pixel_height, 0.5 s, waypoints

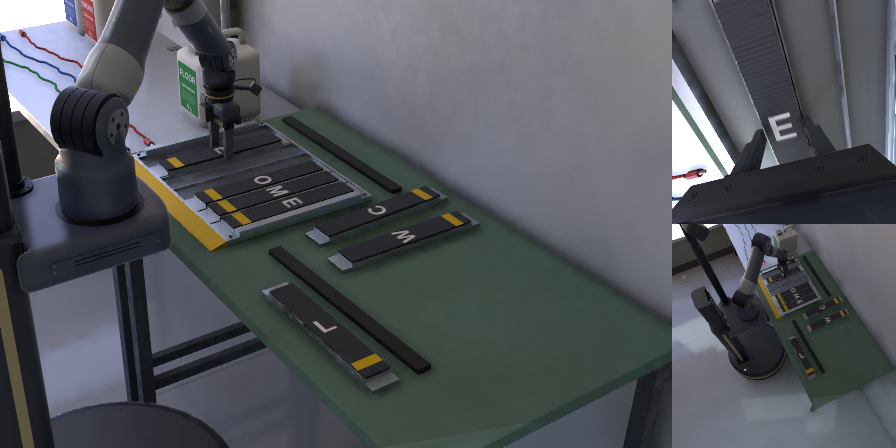R -248 993 2059, -1 100 0, 56 0 -83, 54. Base. Camera 1026, 1 50 87, 100 -2 0

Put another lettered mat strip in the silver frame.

R228132073500518500500 B500500500
